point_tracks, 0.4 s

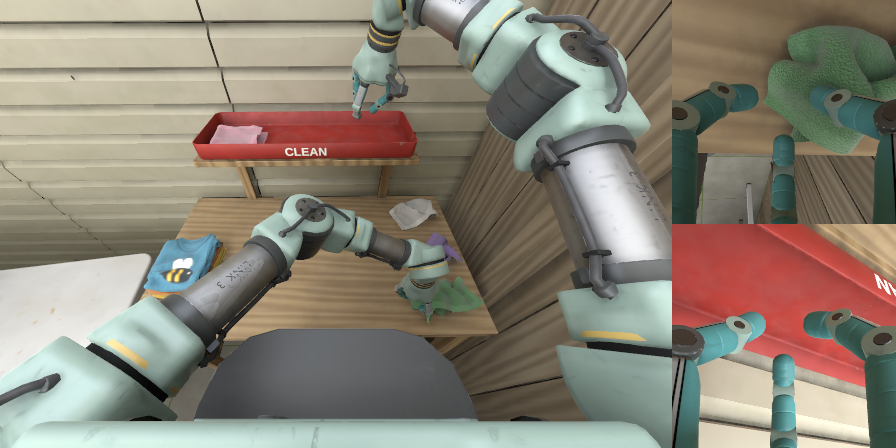R 70 -295 567, -11 34 94, -99 -5 -10, 32, tips 0 -24 147, 21 12 147, -21 12 146. L 242 219 669, 20 58 79, 69 -66 31, 43, tips 0 30 146, 25 -15 147, -25 -15 147. Base. Head 0 48. Camera 702, 0 -67 -75
0: (376.4, 57.5, 0.454)
1: (372.8, 107.2, 0.569)
2: (352.6, 105.1, 0.564)
3: (0.000, -0.024, 0.147)
4: (0.021, 0.012, 0.147)
5: (-0.021, 0.012, 0.146)
10: (419.9, 281.2, 0.575)
11: (421.9, 288.4, 0.679)
12: (409.8, 304.4, 0.660)
13: (0.000, 0.030, 0.146)
14: (0.025, -0.015, 0.147)
15: (-0.025, -0.015, 0.147)
base: (0.000, 0.000, 0.000)
head: (0.000, 0.838)

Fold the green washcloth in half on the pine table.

0: (376.3, 57.5, 0.454)
1: (372.8, 107.3, 0.569)
2: (352.5, 105.2, 0.564)
10: (418.4, 286.2, 0.596)
11: (420.5, 292.3, 0.700)
12: (408.9, 307.9, 0.681)
